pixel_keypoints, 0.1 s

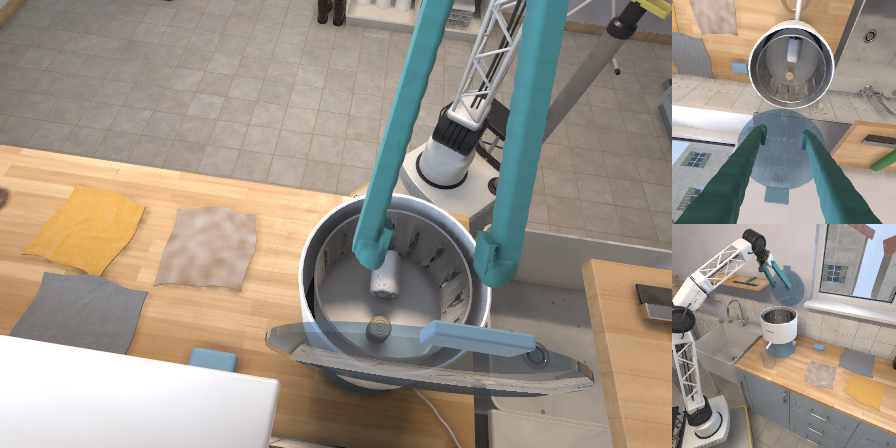R 95 26 374, -13 93 34, 99 15 -2, 92. Camera 913, 5 -47 -88

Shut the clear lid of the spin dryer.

R642300395547504359676533358
